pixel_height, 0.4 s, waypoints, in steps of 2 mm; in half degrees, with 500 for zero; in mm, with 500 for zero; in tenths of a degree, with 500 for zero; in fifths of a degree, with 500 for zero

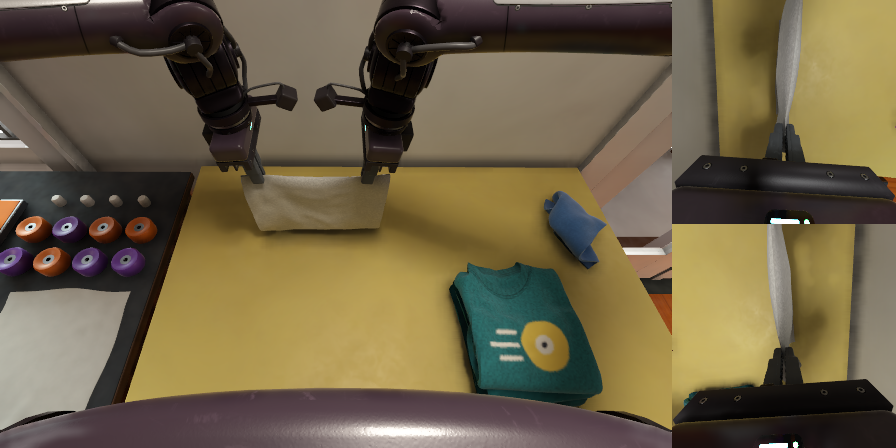R 56 418 382, -11 99 5, 0 -6 100, 4. L -137 418 383, 10 99 5, 0 5 -100, 4. Base. Head 0 56. Camera 1417, 0 83 55, 100 0 0

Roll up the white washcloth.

R366213474506500500496 L258213475505500500496 B500500500
